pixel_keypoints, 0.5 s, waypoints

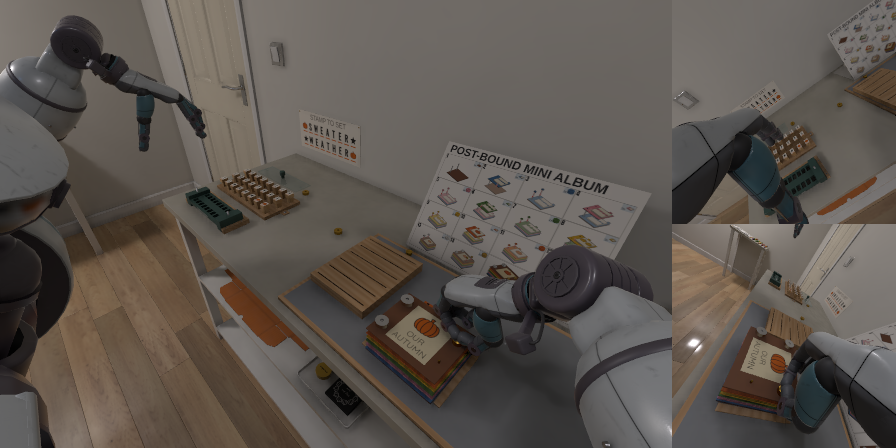R 216 201 578, 1 82 58, -47 -51 72, 0, tips 23 50 132, 29 63 134, 9 54 84. L -416 -220 841, 3 83 55, -76 38 -53, 119, tips 21 14 152, 30 -130 154, 6 -130 154. Base. Camera 1353, -3 -83 -55

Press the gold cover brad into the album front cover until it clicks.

R636606513625681511617669511t505522487i504481487m500502495 L323296501 B500500500
